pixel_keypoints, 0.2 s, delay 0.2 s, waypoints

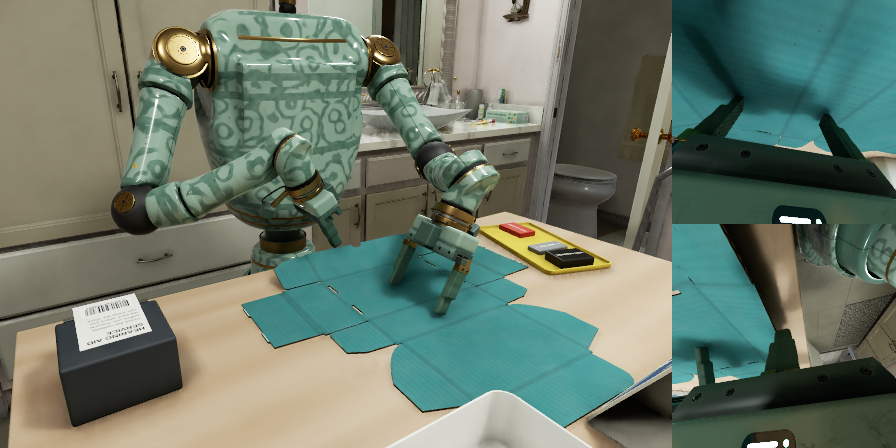R -3 32 901, 40 75 52, -51 -29 81, 0. L 137 114 752, -41 91 6, 51 28 -82, 107. Base. Camera 372, 0 -94 -33

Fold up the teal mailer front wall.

R475442476505518474498511480 L609510504607632502556584507 B500501500
